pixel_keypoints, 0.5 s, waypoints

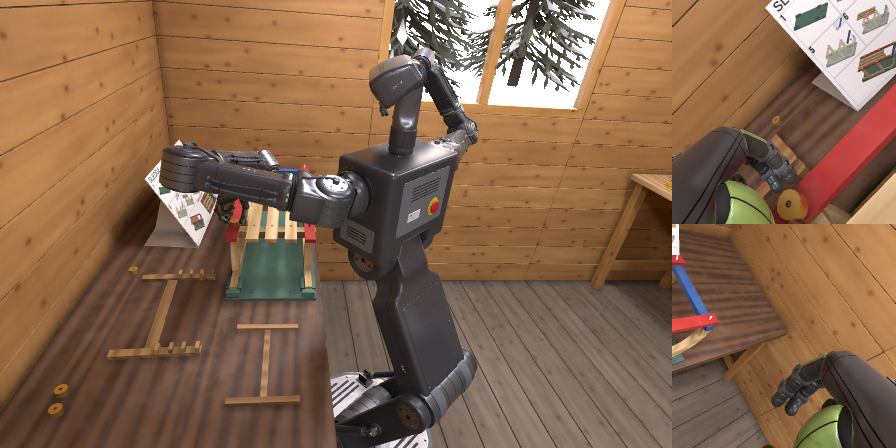R 194 -399 1480, -7 87 48, -58 -43 69, 34, tips 15 22 125, 24 71 126, 6 72 126, -10 40 66, -22 39 60. L -311 -15 1246, -7 86 50, 99 13 -8, 30, tips 15 -24 124, 24 -69 125, 7 -70 125, -10 -40 66, -22 -39 59. Base. Camera 831, 7 -87 -48

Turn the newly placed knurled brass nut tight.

R557283500558338498546332503t500500500i500500500m500500500r500500500l500500499 L396438501404490510392494490t500496500i500507500m500507500r500500499l501500500 B500500500
